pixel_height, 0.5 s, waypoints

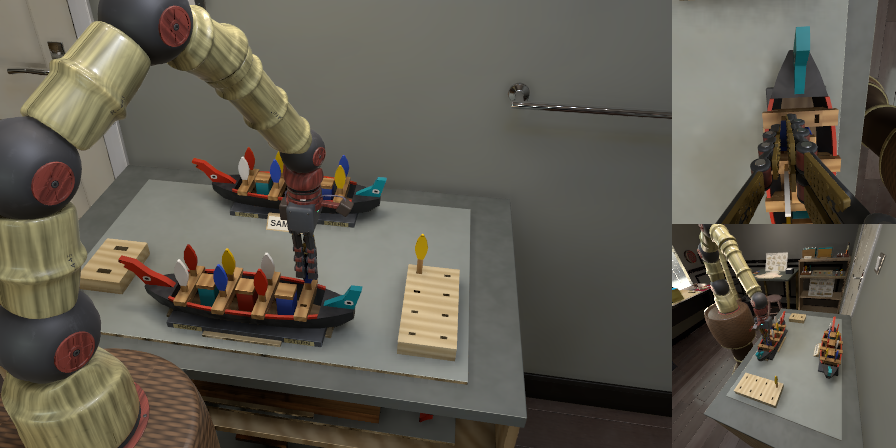R -69 817 960, -1 100 -1, -18 -1 -98, 6. Base. Camera 966, -1 59 81, 100 1 0

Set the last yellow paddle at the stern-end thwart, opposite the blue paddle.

R307267149500500500514 B500500500
